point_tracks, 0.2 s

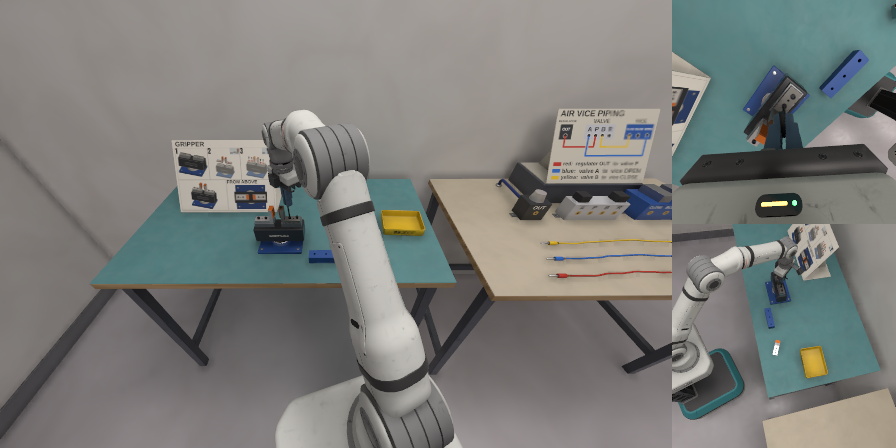R -161 -75 812, -1 75 66, 69 48 -54, 4. Base. Head -17 41. Camera 669, 0 -75 -66
0: (281.8, 168.3, 0.733)
1: (284.7, 199.1, 0.819)
2: (288.9, 202.2, 0.805)
base: (0.000, 0.000, 0.000)
head: (-0.290, 0.722)

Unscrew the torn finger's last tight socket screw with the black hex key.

0: (282.1, 168.6, 0.732)
1: (286.6, 199.1, 0.819)
2: (287.5, 202.6, 0.804)
head: (-0.290, 0.721)
